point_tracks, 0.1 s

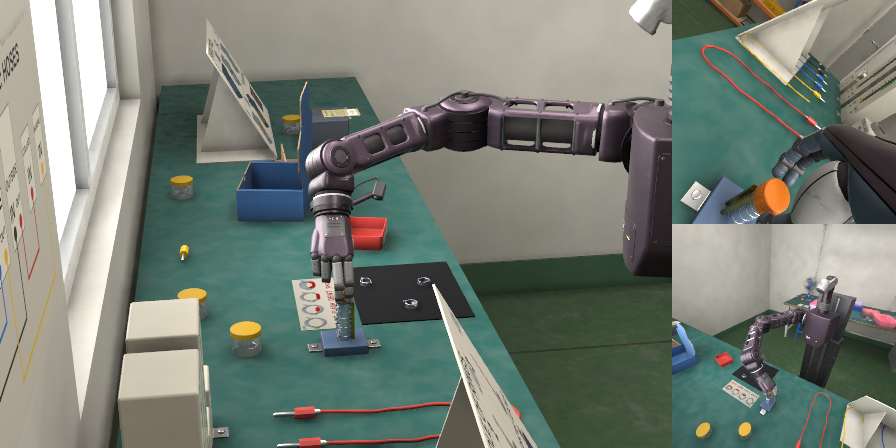R 10 103 1696, 2 93 37, 3 37 -93, 31, tips 13 17 104, 20 61 105, 6 61 105, -8 34 49, -18 34 45. Base. Camera 819, -2 -93 -37
0: (340.1, 217.3, 1.652)
1: (340.7, 282.6, 1.720)
2: (341.8, 296.6, 1.672)
3: (0.013, 0.017, 0.104)
4: (0.020, 0.061, 0.105)
5: (0.006, 0.061, 0.105)
6: (-0.008, 0.034, 0.049)
7: (-0.018, 0.034, 0.045)
base: (0.000, 0.000, 0.000)

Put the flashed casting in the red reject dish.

0: (340.0, 217.7, 1.652)
1: (340.7, 283.0, 1.720)
2: (341.8, 296.9, 1.673)
3: (0.012, 0.017, 0.105)
4: (0.020, 0.060, 0.105)
6: (-0.008, 0.033, 0.051)
7: (-0.017, 0.032, 0.048)
